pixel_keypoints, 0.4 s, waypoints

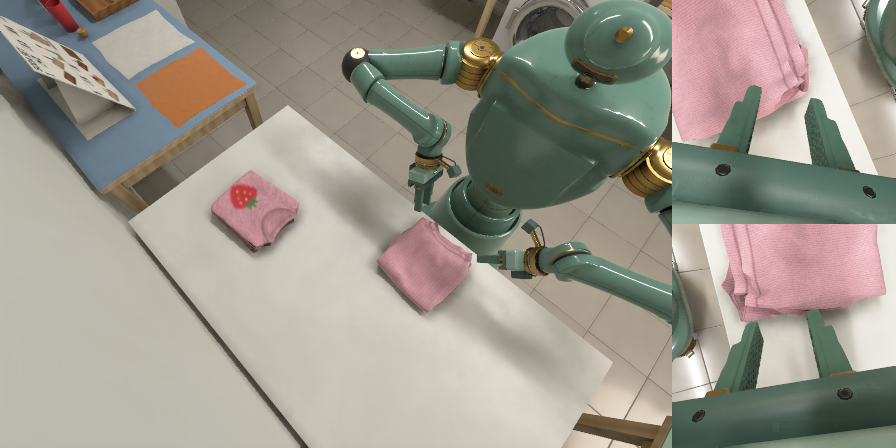R 248 -58 930, 4 81 58, -65 46 -60, 39. L 413 95 884, -44 6 90, 90 5 44, 39. Base. Camera 948, -2 -42 -91

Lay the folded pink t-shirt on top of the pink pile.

R596412479595465479576472492 L692552493658547497641552495 B500500500
